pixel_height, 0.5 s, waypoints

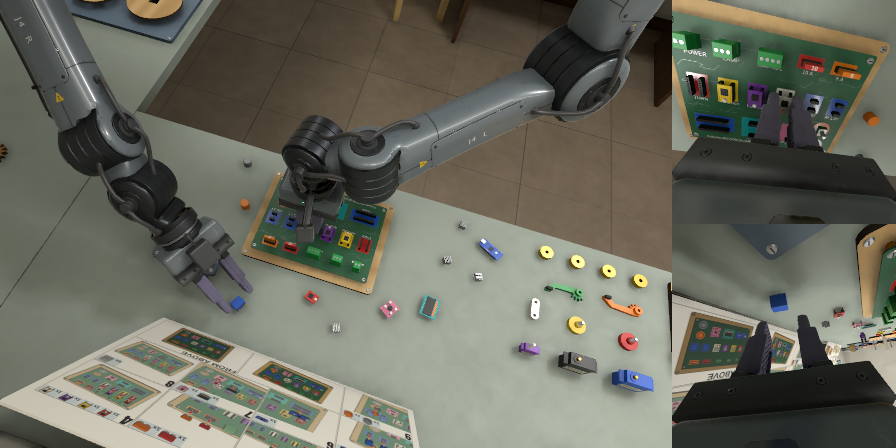R -110 656 198, 53 71 -47, 67 0 74, 34. L 8 664 334, 0 100 -1, -96 0 29, 15. Base. Camera 703, 7 89 45, 100 -8 0

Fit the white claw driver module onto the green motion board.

R233294047 L310224029500500500485 B500500500
